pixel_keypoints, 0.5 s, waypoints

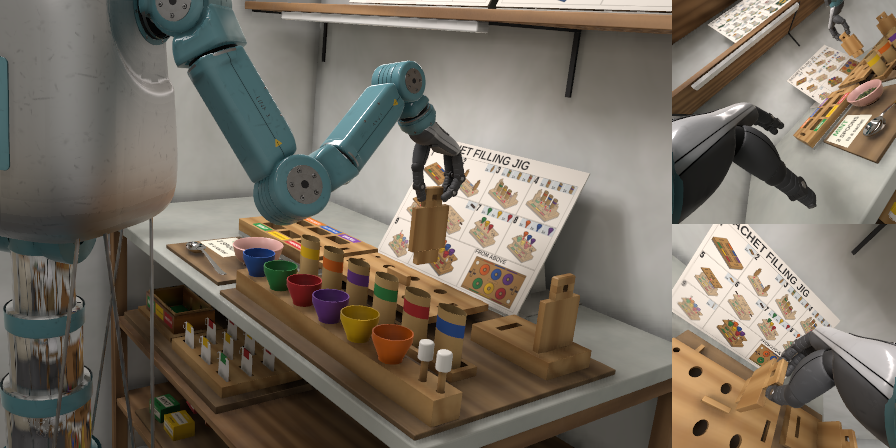R 175 -55 1323, -7 96 26, 88 -6 46, 31, tips 15 23 124, 21 73 126, 4 64 124. L -425 -123 1640, 44 83 35, -87 49 -8, 96, tips 15 12 123, 21 -106 124, 4 -106 125. Base. Camera 495, 7 -96 -26

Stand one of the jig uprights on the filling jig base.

R556344575541436576557435571t501506499i500492499m500501500 L281346500287435500333398500 B500500500
